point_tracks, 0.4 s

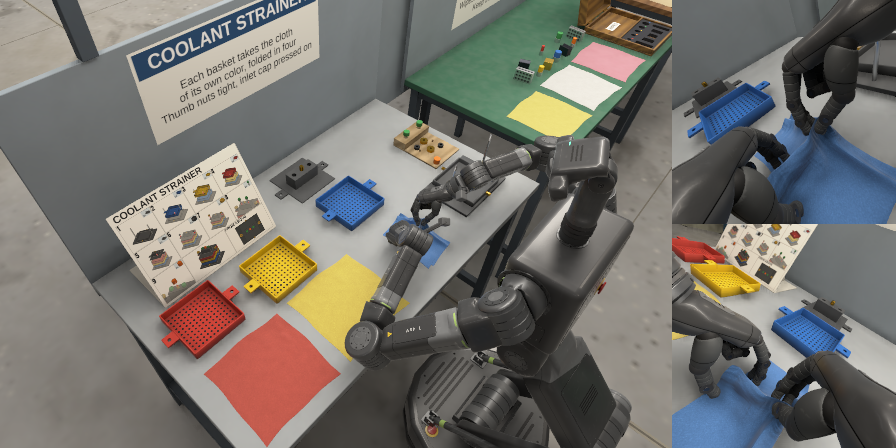R 270 -7 1517, -16 82 55, -92 -33 22, 0, tips 17 42 122, 24 57 126, 7 56 124, -10 43 56, -22 42 51. L 224 61 1502, 24 50 83, 45 71 -55, 45, tips 15 -17 124, 24 -77 125, 6 -77 125, -10 -41 66, -21 -39 60. Base. Camera 1188, 0 -66 -75
0: (431.8, 187.8, 1.451)
1: (424.3, 221.7, 1.515)
2: (418.2, 219.6, 1.519)
3: (0.017, 0.042, 0.122)
4: (0.024, 0.057, 0.126)
5: (0.007, 0.056, 0.124)
6: (-0.010, 0.043, 0.056)
7: (-0.022, 0.042, 0.051)
10: (402.5, 223.3, 1.403)
11: (412.8, 250.3, 1.485)
12: (401.7, 235.0, 1.520)
13: (0.015, -0.017, 0.124)
14: (0.024, -0.077, 0.125)
15: (0.006, -0.077, 0.125)
16: (-0.010, -0.041, 0.066)
17: (-0.021, -0.039, 0.060)
base: (0.000, 0.000, 0.000)

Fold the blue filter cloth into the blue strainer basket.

0: (431.7, 187.8, 1.451)
1: (424.3, 221.7, 1.515)
2: (418.2, 219.6, 1.519)
3: (0.024, 0.088, 0.089)
4: (0.017, 0.029, 0.110)
5: (0.004, 0.031, 0.109)
7: (-0.021, 0.042, 0.051)
10: (402.6, 222.2, 1.401)
11: (412.1, 248.2, 1.486)
12: (402.7, 235.2, 1.516)
13: (0.015, -0.022, 0.124)
14: (0.024, -0.072, 0.125)
15: (0.006, -0.073, 0.125)
17: (-0.021, -0.039, 0.059)
